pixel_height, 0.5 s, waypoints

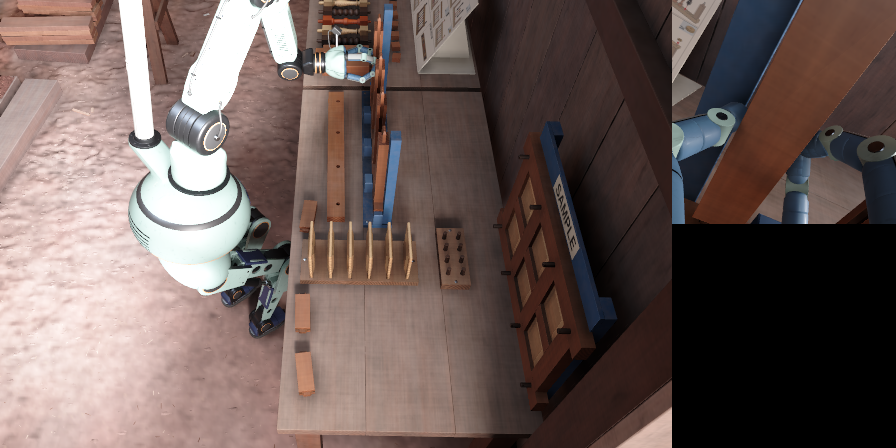R 118 1103 1386, 100 1 4, 4 0 -100, 32, tips 0 -38 146, 6 16 140, -5 16 140. Base. Camera 1289, 0 81 59, 100 0 0

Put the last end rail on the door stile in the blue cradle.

R376062185501499501485t500536485i486480486m513480486 B500500500
